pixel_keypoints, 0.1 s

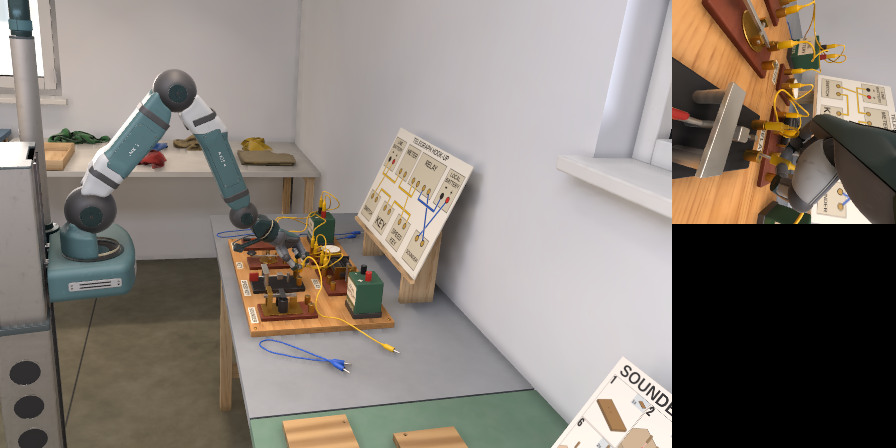R -88 124 1660, 54 84 -1, 45 -28 85, 0, tips 17 36 106, 18 56 109, 7 45 62. Base. Camera 755, 7 -94 -33

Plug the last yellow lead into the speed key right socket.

R444509499467564501469562497t504523485i506477483m500500500 B500500500
